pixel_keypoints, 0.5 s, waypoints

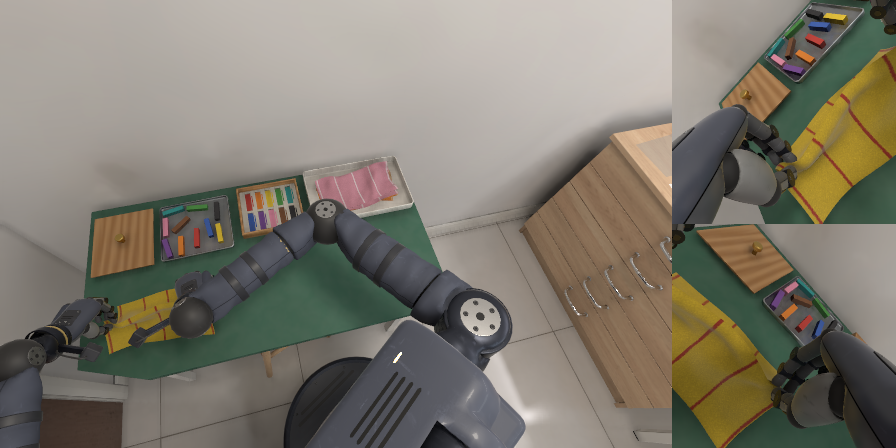R -328 184 836, -3 47 88, -48 -78 40, 0, tips 17 44 122, 21 58 125, 4 57 124, -12 54 121, -28 55 109. L -522 231 803, -3 48 88, 1 88 -48, 4, tips 16 -42 122, 21 -56 125, 4 -65 124, -13 -57 122, -28 -60 109. Base. Camera 924, 3 -47 -88

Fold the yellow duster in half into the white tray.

R341584475t500507497i500495498m500498499r500500500l500500500 L234623475267650480270638476t501493497i499506498m500499500r500499500l500499500 B500500500
